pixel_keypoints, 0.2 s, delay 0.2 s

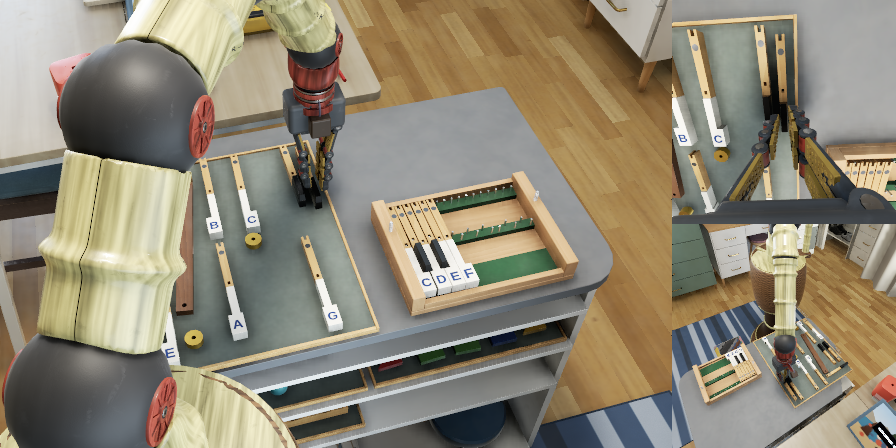R -37 -84 1373, -2 66 75, 96 -19 19, 14. Base. Camera 1754, 1 -66 -75

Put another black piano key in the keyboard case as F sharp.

R478351502 B500500500
